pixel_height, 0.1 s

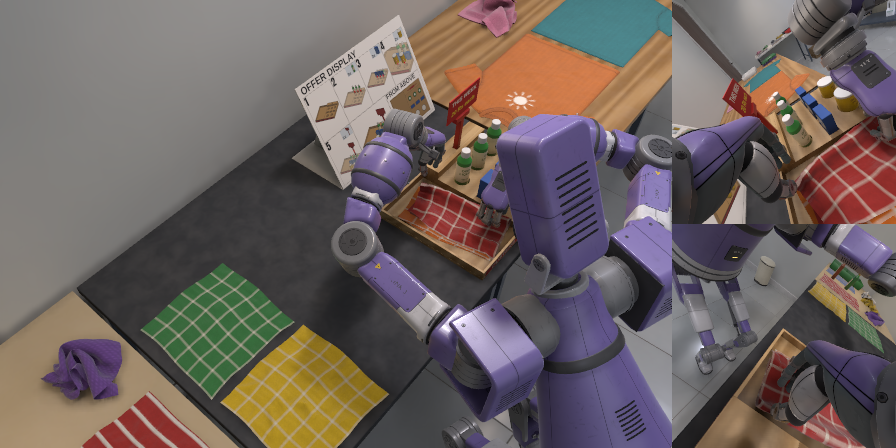R 363 1197 1012, 10 99 13, -62 17 -76, 25, tips 15 27 125, 21 67 125, 4 67 125, -13 67 121. L 193 1114 1103, 0 100 0, -63 0 -78, 25, tips 15 -27 124, 21 -66 125, 4 -67 125, -13 -67 122. Base. Camera 1256, -2 77 64, 100 3 0

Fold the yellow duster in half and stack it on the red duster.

R499212072500500500499t500500500i500500500m500501500r500500500 L428166142500500500499t500500500i500500500m500500500r500500500 B500500500
